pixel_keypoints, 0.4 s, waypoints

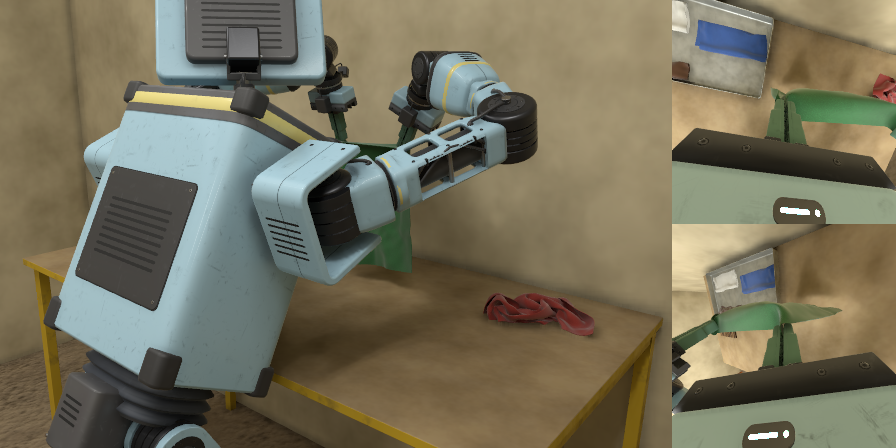R 156 -186 1460, -22 65 72, 76 58 -30, 2. L 12 -221 1577, 22 85 48, 76 16 -63, 3. Base. Camera 1366, 1 -97 -26

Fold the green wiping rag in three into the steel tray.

R584317502565376501571381503 L494298503507367505503366502 B500500500
